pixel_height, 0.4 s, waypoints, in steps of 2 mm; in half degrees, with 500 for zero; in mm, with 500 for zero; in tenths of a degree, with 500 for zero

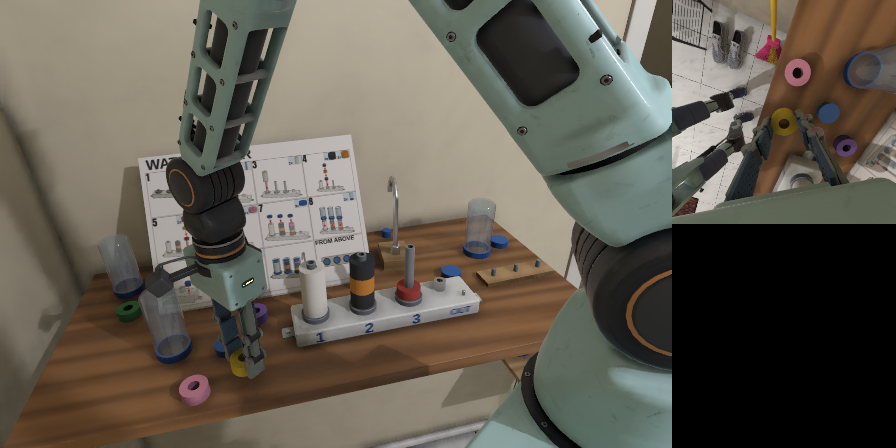R -162 452 456, 0 100 1, -75 -1 67, 39. Base. Camera 1367, -2 47 88, 100 5 0

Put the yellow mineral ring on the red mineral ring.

R317293500499507500495 B500500500
